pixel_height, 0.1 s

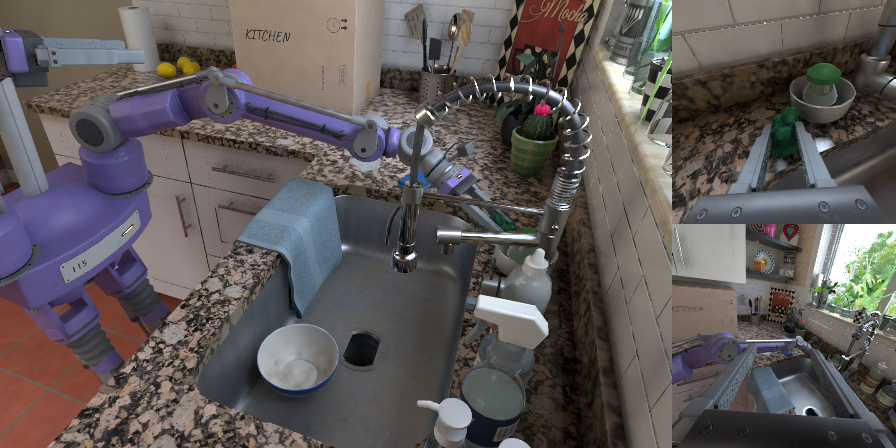R -290 154 631, 78 15 60, 61 -6 -79, 80. L 330 506 714, 69 45 -57, -64 -1 -77, 32. Camera 722, 0 57 82, 100 0 0

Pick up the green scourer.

R124050568500500500500 L500225216500500500492
